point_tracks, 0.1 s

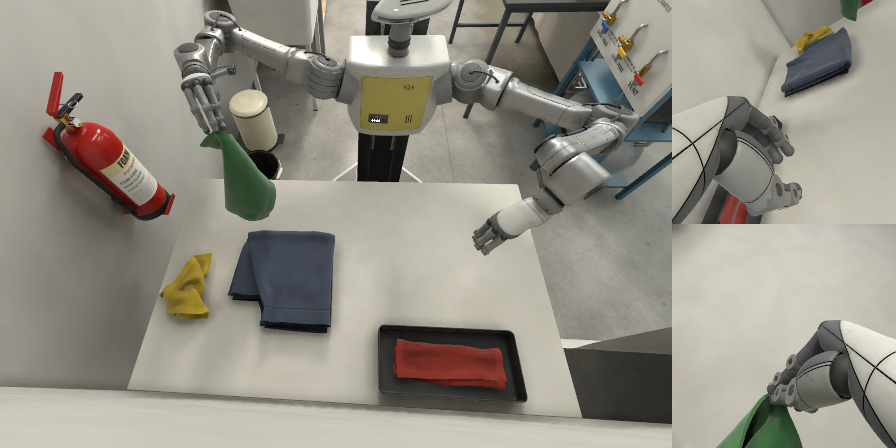R -266 -221 709, 32 95 7, 15 2 -99, 0, tips 18 46 135, 26 52 135, 9 55 137, -11 51 132. L 383 37 793, -5 52 85, 91 -33 26, 32, tips 15 -27 134, 25 -75 135, 7 -75 136, -12 -75 131. Base. Camera 919, -4 -49 -87
0: (198.6, 72.8, 0.701)
1: (218.1, 126.1, 0.718)
2: (216.2, 123.5, 0.699)
3: (0.018, 0.046, 0.135)
4: (0.026, 0.052, 0.135)
5: (0.009, 0.055, 0.137)
6: (-0.011, 0.051, 0.132)
10: (512.1, 211.4, 0.691)
11: (494.7, 234.3, 0.799)
12: (478.6, 241.3, 0.786)
13: (0.015, -0.027, 0.134)
14: (0.025, -0.075, 0.135)
15: (0.007, -0.075, 0.136)
16: (-0.012, -0.075, 0.131)
base: (0.000, 0.000, 0.000)

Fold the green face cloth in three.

0: (209.6, 74.7, 0.689)
1: (229.9, 128.4, 0.706)
2: (228.3, 125.7, 0.687)
3: (0.022, 0.078, 0.120)
4: (0.020, 0.035, 0.127)
5: (0.006, 0.043, 0.131)
6: (-0.011, 0.052, 0.131)
10: (512.1, 211.2, 0.691)
11: (494.7, 234.2, 0.799)
12: (478.7, 241.2, 0.786)
15: (0.006, -0.075, 0.135)
